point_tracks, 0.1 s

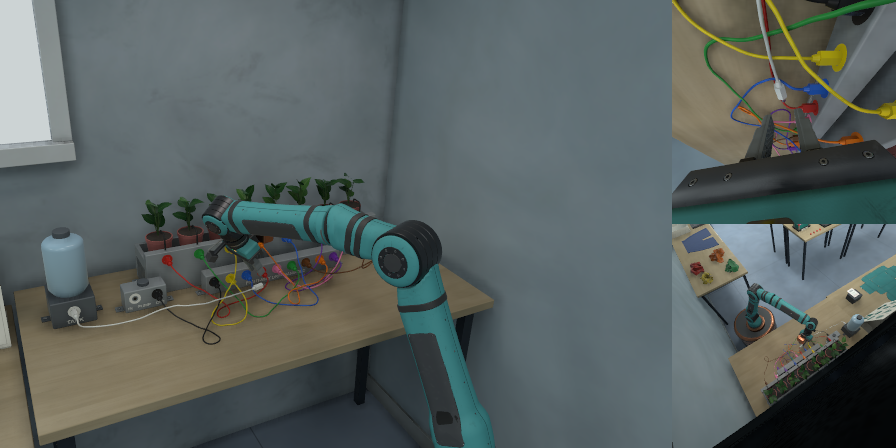R -229 127 1709, 30 67 68, -71 -32 63, 29. Camera 910, 5 -91 -40
0: (237.8, 240.2, 1.627)
1: (260.5, 270.6, 1.693)
2: (249.8, 264.4, 1.724)

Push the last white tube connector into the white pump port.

0: (237.6, 241.0, 1.628)
1: (260.4, 271.3, 1.694)
2: (249.7, 265.0, 1.725)
